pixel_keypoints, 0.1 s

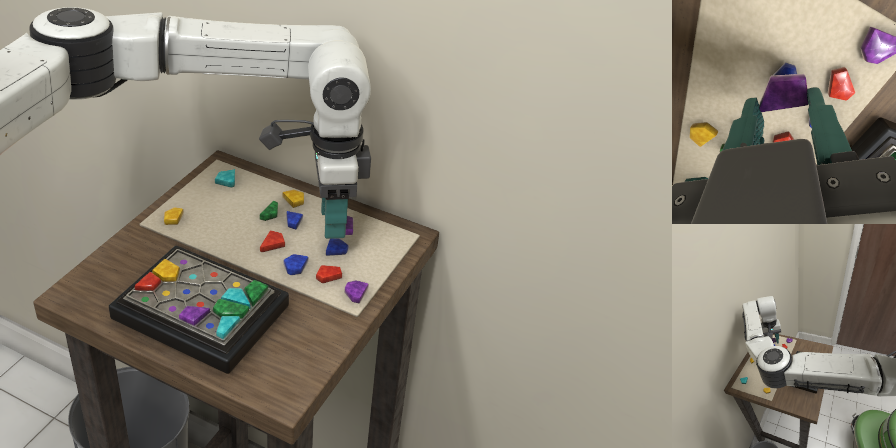R -4 -8 1242, -3 77 63, 10 63 -77, 42. Base. Camera 836, 4 -78 -63

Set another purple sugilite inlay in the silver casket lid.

R470384488475474486463509491 B500500500
